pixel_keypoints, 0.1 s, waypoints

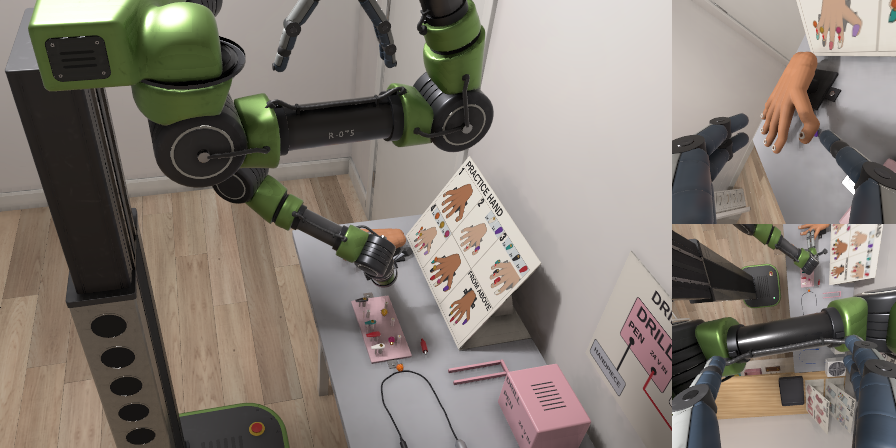R -1 -223 868, -4 76 65, 97 -12 19, 126, tips 0 -75 146, 12 74 147, -12 74 147. L 97 80 1666, -9 -23 97, 45 86 24, 78, tips 0 48 146, 12 -46 147, -12 -46 147. Base. Camera 2021, 3 -76 -65

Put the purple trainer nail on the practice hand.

R502126500 L545571501547571502528521497t500500500i500500500m500500500 B500500500
